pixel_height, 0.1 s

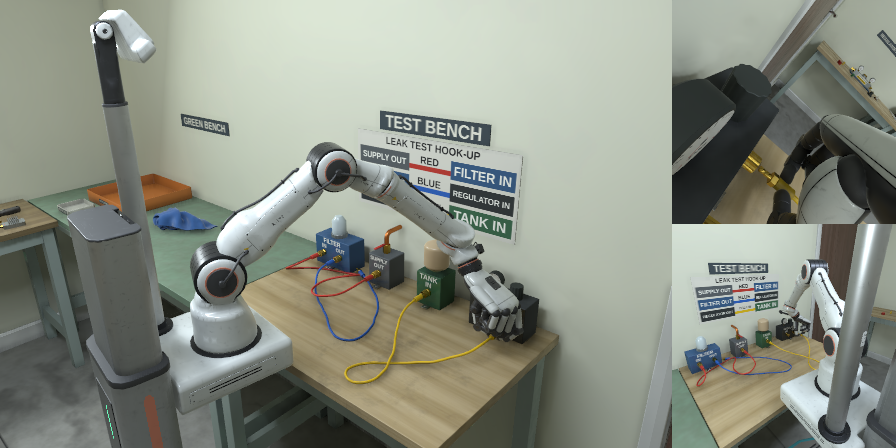R 390 836 1247, -7 99 -7, 73 0 -68, 0, tips 25 50 154, 27 80 156, 9 64 89, -14 61 79, -31 59 73. Base. Camera 874, -1 37 93, 100 3 0

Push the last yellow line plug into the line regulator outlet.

R493338039497503503499t503515494i502486492m500500500r499500500l501500500 B500500500
